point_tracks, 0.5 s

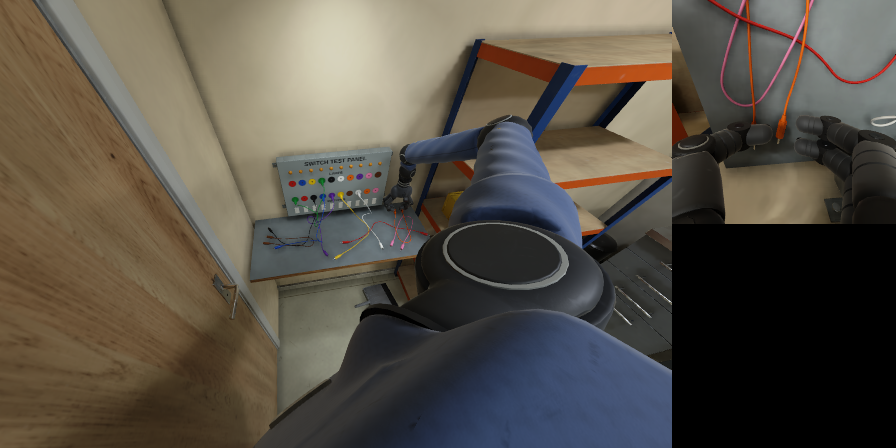R 341 -86 1273, 0 65 76, -100 0 0, 26, tips 0 -25 159, 15 23 160, -15 24 160. Base. Head -44 46. Camera 912, 0 -69 -73
0: (399.8, 192.0, 1.182)
1: (399.1, 208.0, 1.273)
2: (391.0, 208.0, 1.273)
3: (0.000, -0.025, 0.159)
4: (0.015, 0.023, 0.160)
5: (-0.015, 0.024, 0.160)
base: (0.000, 0.000, 0.000)
head: (-0.772, 0.809)

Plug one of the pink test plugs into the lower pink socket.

0: (399.0, 193.0, 1.191)
1: (398.4, 208.6, 1.283)
2: (390.4, 208.6, 1.283)
base: (0.000, 0.000, 0.001)
